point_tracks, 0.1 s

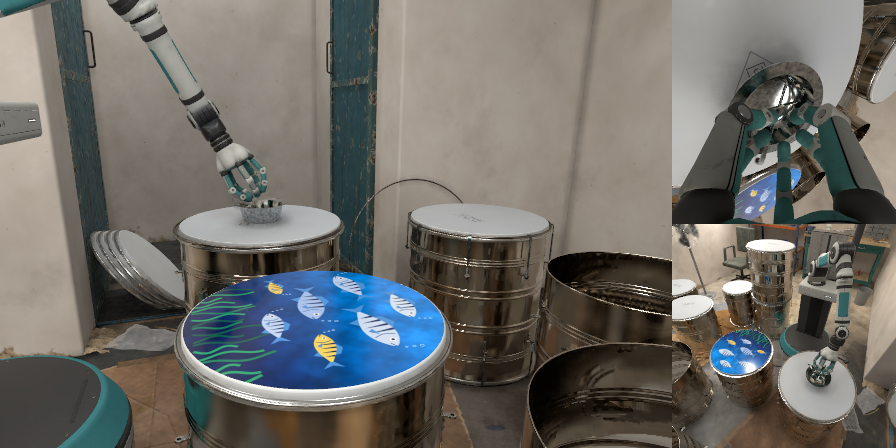R -233 -90 1315, 51 82 24, 73 -27 -63, 34, tips 0 -24 146, 23 -7 147, 14 19 146, -16 21 146, -24 -7 147. Camera 899, 0 -97 -25
0: (229.7, 155.4, 1.286)
1: (247.9, 194.3, 1.332)
2: (259.5, 188.4, 1.298)
3: (0.000, -0.024, 0.146)
4: (0.023, -0.007, 0.147)
5: (0.014, 0.019, 0.146)
6: (-0.016, 0.021, 0.146)
7: (-0.024, -0.007, 0.147)

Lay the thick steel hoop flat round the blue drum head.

0: (225.8, 143.7, 1.274)
1: (244.3, 183.4, 1.320)
2: (255.8, 177.2, 1.286)
3: (0.000, -0.025, 0.146)
4: (0.023, -0.007, 0.146)
5: (0.014, 0.020, 0.146)
6: (-0.015, 0.020, 0.146)
7: (-0.024, -0.007, 0.146)
